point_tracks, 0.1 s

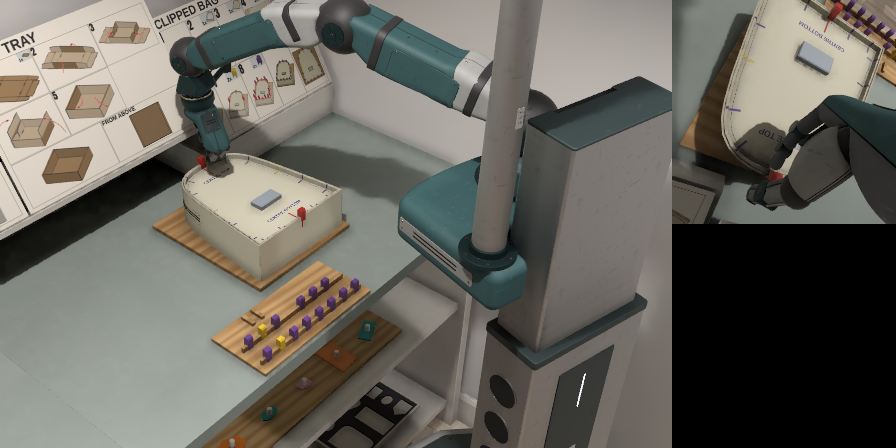R -261 -144 1925, -25 40 88, 49 84 -24, 16, tips 21 9 125, 20 40 114, 6 40 64. Base. Camera 1979, 1 -80 -60
0: (216.8, 124.8, 1.820)
1: (204.6, 146.2, 1.930)
2: (212.6, 160.6, 1.921)
3: (0.021, 0.009, 0.125)
4: (0.020, 0.040, 0.114)
5: (0.006, 0.040, 0.064)
base: (0.000, 0.000, 0.000)

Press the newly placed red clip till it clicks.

0: (207.7, 125.2, 1.822)
1: (210.2, 141.5, 1.941)
2: (212.6, 157.3, 1.930)
5: (0.006, 0.040, 0.063)
